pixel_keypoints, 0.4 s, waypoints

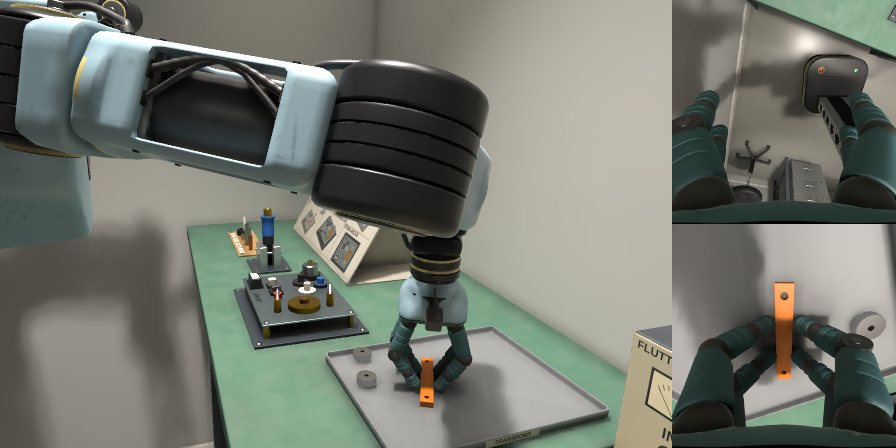R 118 192 663, -2 97 26, -99 -6 15, 14, tips 19 -15 131, 19 16 131, -19 15 131, -19 -15 131. L -407 -177 1021, -2 97 26, 58 22 -78, 112, tips 19 66 131, 19 -66 131, -19 -66 131, -19 66 131. Base. Camera 373, 2 -97 -26

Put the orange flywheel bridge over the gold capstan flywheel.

R594587503595718505579716500t500509497i500486495m500487495r500512495 L290271500304370500286361500 B500500500
